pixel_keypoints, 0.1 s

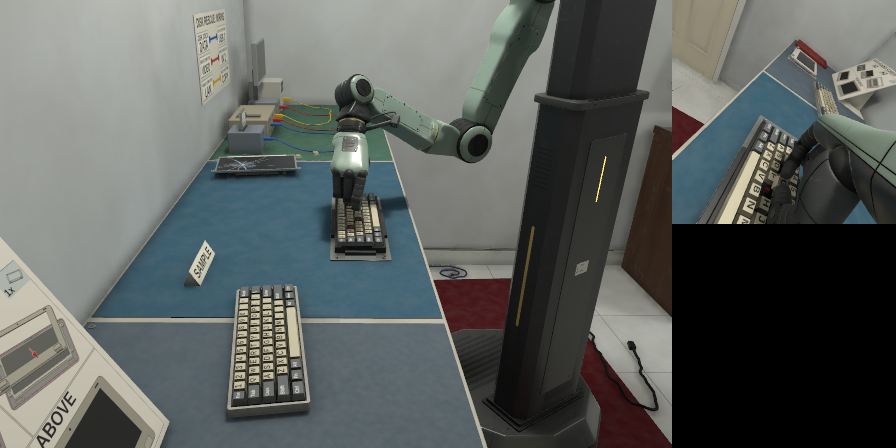R 44 -36 1190, -1 91 41, -12 40 -91, 3, tips 23 39 129, 24 68 131, 8 54 76, -14 52 67. Base. Camera 505, 0 -91 -41

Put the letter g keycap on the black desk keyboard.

R521402501520478498519482503t501506497i501494497m500499501r500500500 B500500500
